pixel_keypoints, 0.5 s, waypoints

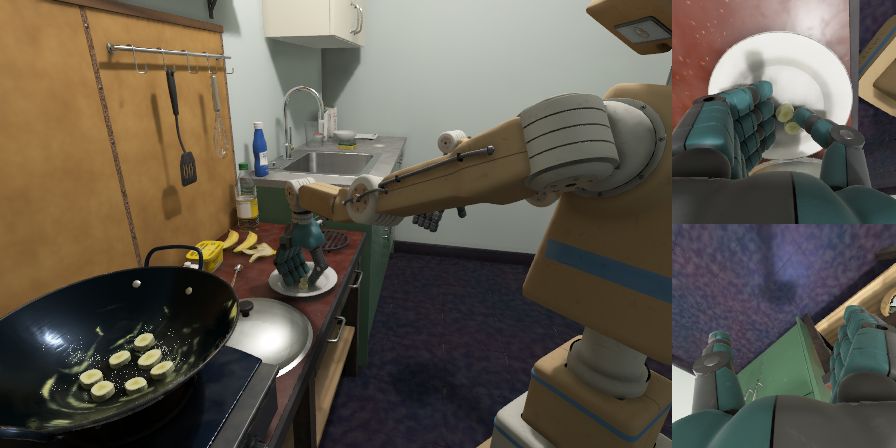R 388 -27 1326, 1 93 37, -86 20 -48, 156, tips 0 -96 181, 43 93 184, 14 93 184, -14 93 184, -43 93 184. L -96 155 1127, 0 93 38, 86 20 -48, 29, tips 0 29 180, 43 -26 184, 14 -26 184, -14 -26 184, -43 -26 184. Camera 1317, 0 -93 -37

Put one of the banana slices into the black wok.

R610439500623481500588494500 L467523501473578503462573499t500496500i500505500m500505500r500505500l500505500
